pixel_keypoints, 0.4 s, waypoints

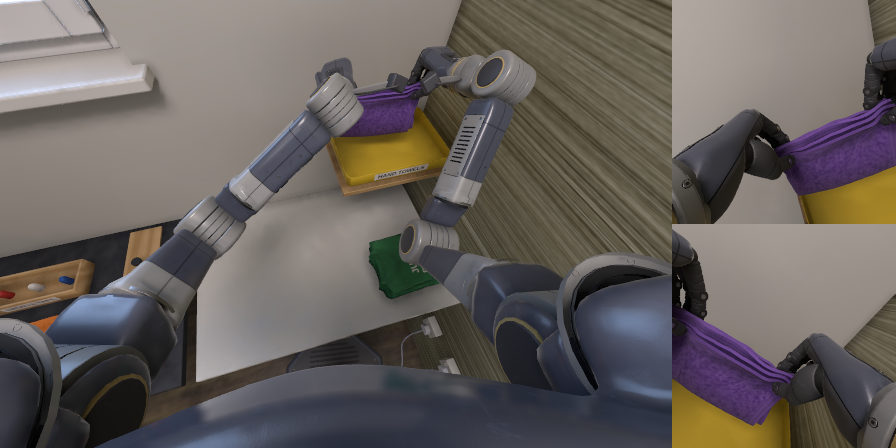R 187 -329 584, -21 4 98, -19 -98 0, 6, tips 15 31 125, 22 52 126, 4 52 126, -12 47 122, -28 90 109. L 30 -299 567, 18 -3 98, 19 98 0, 6, tips 16 -35 125, 21 -57 126, 4 -55 126, -12 -47 121, -28 -50 110. Base. Head -6 60. Camera 1664, 0 -50 -87

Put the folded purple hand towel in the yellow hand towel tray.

R604241648575291620574280618t501521493i497489496m500493497l500500500 L514263645519305618518294616t502481493i499512495m500506497r500501500l500500500 B500500500
